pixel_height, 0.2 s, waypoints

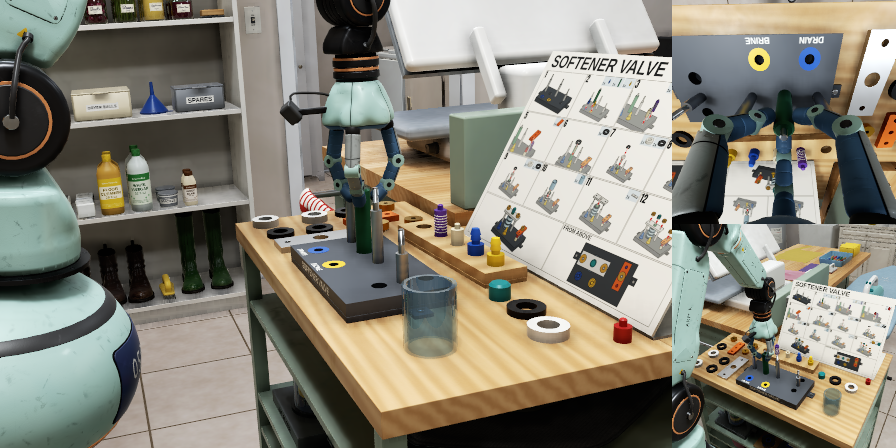R 22 235 1005, 0 100 -1, 23 1 97, 22, tips 0 -19 146, 16 9 146, -16 9 146. Base. Camera 340, -1 26 96, 100 5 0

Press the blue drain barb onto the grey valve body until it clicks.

R362165142500500500501t500500500i500500500m499500500 B500500500
